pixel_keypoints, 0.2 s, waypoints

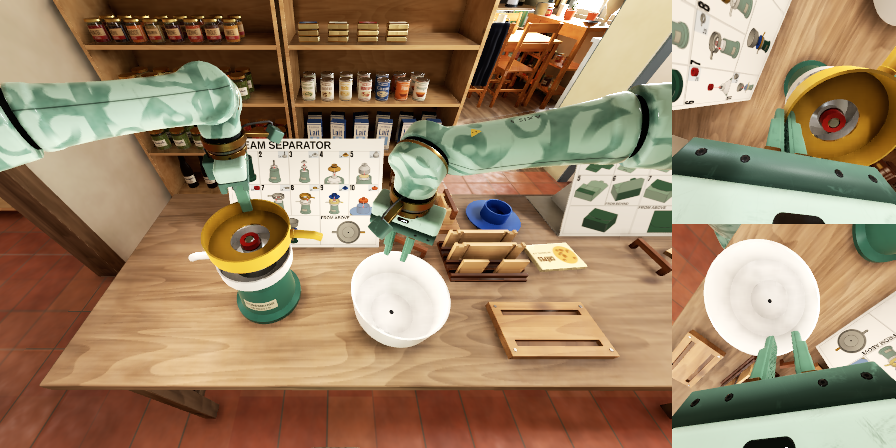R 118 53 491, 0 70 72, -87 -35 34, 22. L -185 -42 517, -1 69 72, 26 70 -67, 3. Base. Head 0 46. Camera 580, 0 -70 -72

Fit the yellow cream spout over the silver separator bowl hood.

R572470498569545499549533499 L394401522412480522412472514 B500500500
